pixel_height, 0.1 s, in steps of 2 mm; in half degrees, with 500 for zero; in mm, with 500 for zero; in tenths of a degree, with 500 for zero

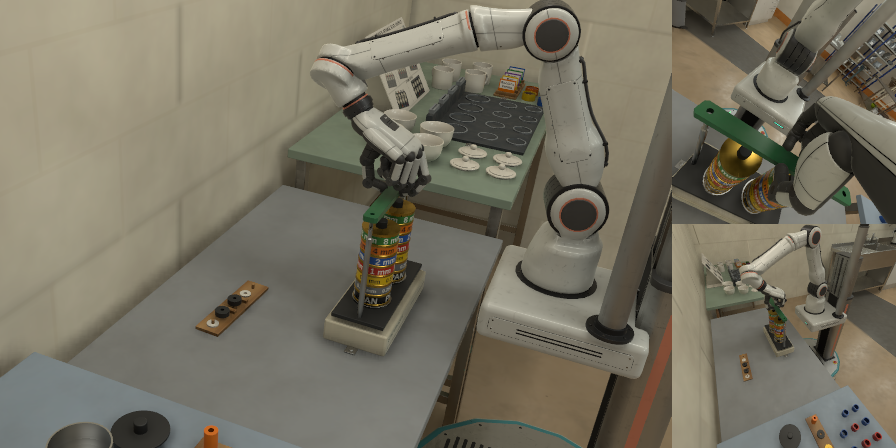R 181 653 1437, 5 100 -1, 92 -5 -38, 12, tips 24 42 154, 25 88 156, 9 64 90, -14 60 80, -31 59 72. Base. Camera 1688, 4 45 89, 100 -9 0

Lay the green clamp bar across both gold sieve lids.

R392197515500500500488t502515494i503487494m500500500r500500500l501499501
